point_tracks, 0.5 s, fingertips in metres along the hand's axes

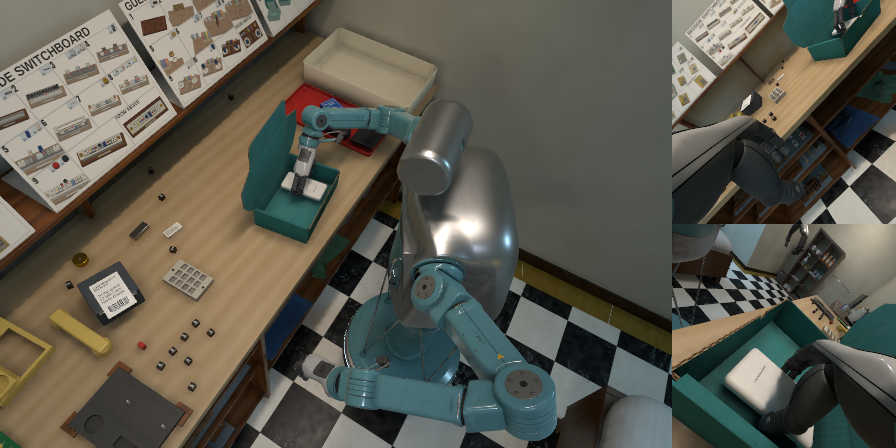R -103 -128 1531, -8 58 81, -37 74 -56, 62, tips 14 9 125, 21 85 125, 4 86 125. L -41 356 1072, -8 58 81, 82 51 -27, 40, tips 15 -19 124, 21 -74 125, 4 -74 125. Base. Camera 2017, 8 -58 -81
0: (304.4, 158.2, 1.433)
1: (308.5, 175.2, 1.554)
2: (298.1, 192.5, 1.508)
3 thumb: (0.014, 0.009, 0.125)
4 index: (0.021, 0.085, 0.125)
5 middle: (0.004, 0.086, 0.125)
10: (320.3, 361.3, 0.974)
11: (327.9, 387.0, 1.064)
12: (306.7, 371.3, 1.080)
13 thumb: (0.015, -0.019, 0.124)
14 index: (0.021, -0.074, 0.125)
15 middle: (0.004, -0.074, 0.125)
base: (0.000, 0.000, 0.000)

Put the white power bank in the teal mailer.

0: (304.4, 162.6, 1.449)
1: (307.5, 180.5, 1.566)
2: (299.1, 194.7, 1.528)
3 thumb: (0.016, 0.042, 0.119)
4 index: (0.020, 0.064, 0.122)
5 middle: (0.004, 0.074, 0.123)
10: (320.2, 361.3, 0.974)
11: (327.8, 387.0, 1.063)
12: (306.6, 371.3, 1.080)
13 thumb: (0.015, -0.020, 0.124)
15 middle: (0.004, -0.075, 0.125)
